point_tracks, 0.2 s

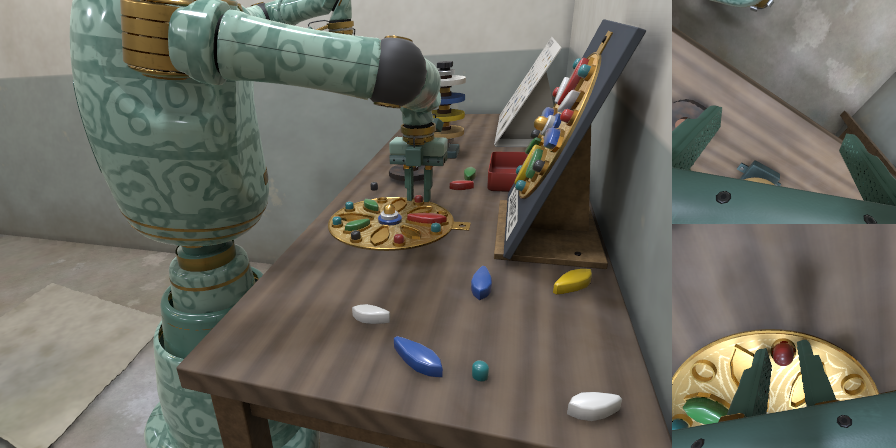R 178 -62 999, 8 91 41, 92 9 -38, 26. L 24 -376 1245, 9 91 41, -5 -41 91, 110. Base. Camera 388, -8 -91 -41
0: (417.2, 139.0, 0.951)
1: (407.4, 193.3, 1.008)
2: (428.4, 194.6, 0.991)
10: (340.1, 34.2, 1.195)
11: (342.6, 79.3, 1.304)
12: (345.7, 85.7, 1.185)
base: (0.000, 0.000, 0.000)

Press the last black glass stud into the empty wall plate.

0: (416.9, 137.0, 0.950)
1: (405.7, 191.4, 1.008)
2: (429.5, 192.9, 0.989)
10: (340.2, 34.2, 1.196)
11: (342.6, 79.4, 1.304)
12: (345.8, 85.8, 1.185)
